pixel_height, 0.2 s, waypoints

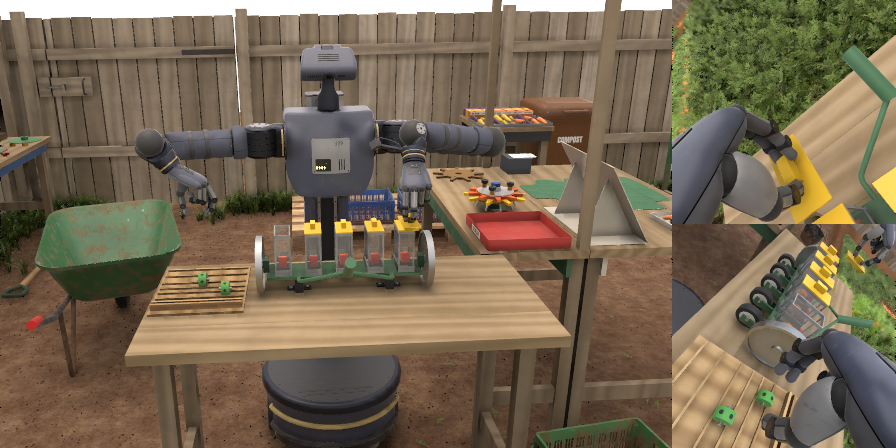R -388 525 1639, 0 100 0, 100 0 7, 42, tips 15 18 124, 24 75 125, 6 75 125, -10 40 66, -21 39 60. L 184 518 1560, 1 100 0, 4 0 100, 23, tips 16 -27 124, 24 -62 125, 6 -68 126, -10 -43 56, -22 -42 51. Base. Camera 750, 0 33 94, 100 1 0

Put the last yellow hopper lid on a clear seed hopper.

R196210225500502500499t500499500i500500500m500500500r500500500l500500499 L387210240501502500486t499487497i499502499m500510497r500500500l500500500 B500500500
